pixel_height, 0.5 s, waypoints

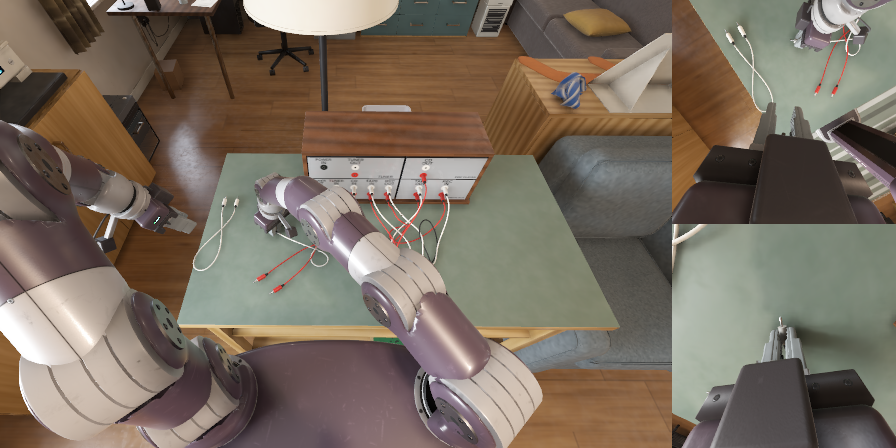R -188 772 500, -16 98 12, 64 0 77, 10. L -335 553 376, 25 92 29, 76 0 -65, 24. Base. Head 0 55. Camera 787, 0 83 56, 100 0 0

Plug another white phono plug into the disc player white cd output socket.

R293213088500516500490 L183221235
